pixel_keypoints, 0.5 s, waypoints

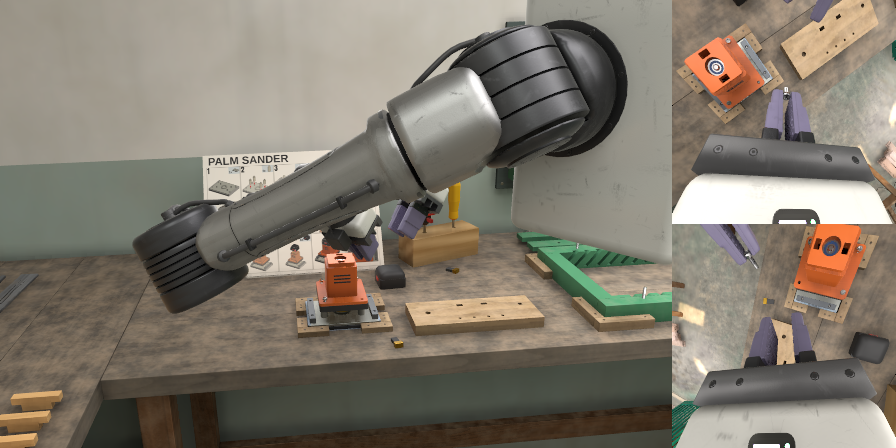R 128 8 1131, -45 88 -14, -50 -12 86, 21. L 53 43 1054, 44 61 66, 78 11 -62, 8. Base. Camera 564, -2 -95 -32

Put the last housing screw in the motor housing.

R595363564579445568578447598 L520460552532544541521545527 B500500500
